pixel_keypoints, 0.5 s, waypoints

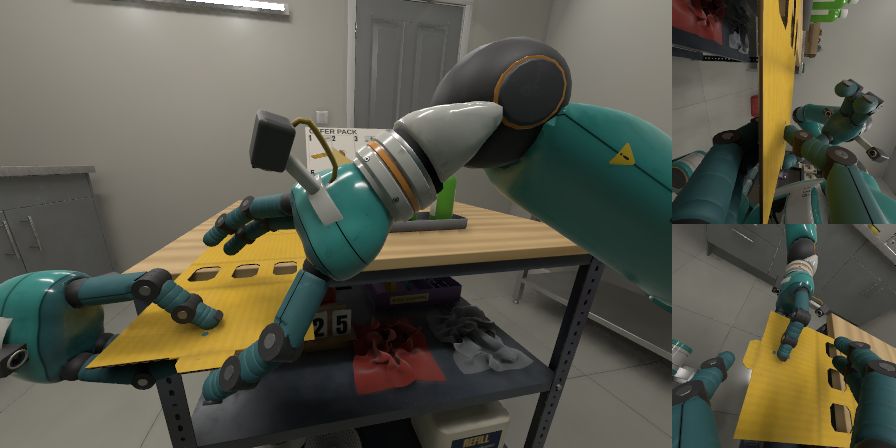R -91 58 187, -81 56 19, -31 -68 67, 109, tips 0 -64 146, 12 62 147, -12 62 147. L -120 92 203, 97 10 20, 14 -96 -24, 0, tips 0 6 145, 12 -7 146, -12 -7 146. Base. Head -2 15. Camera 922, 0 -97 -26

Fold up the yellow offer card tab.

R503524577394767580395546564t500500500i500500500m500500500 Lt500481489i500515493m500516492 B500500500 E499500
